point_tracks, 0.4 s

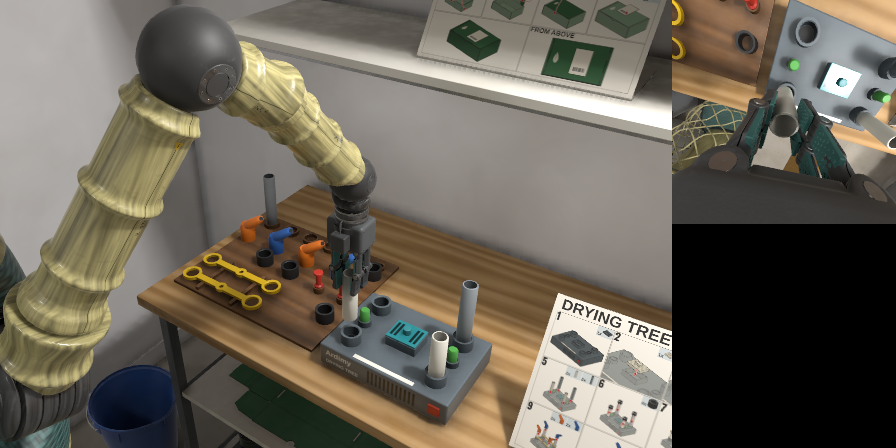R 29 110 1262, 0 84 55, 83 31 -47, 28. Camera 988, 0 -84 -54
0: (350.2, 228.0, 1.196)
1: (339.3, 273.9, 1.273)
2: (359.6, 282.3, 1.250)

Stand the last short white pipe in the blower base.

0: (351.5, 240.1, 1.202)
1: (342.9, 286.3, 1.275)
2: (358.6, 292.9, 1.258)
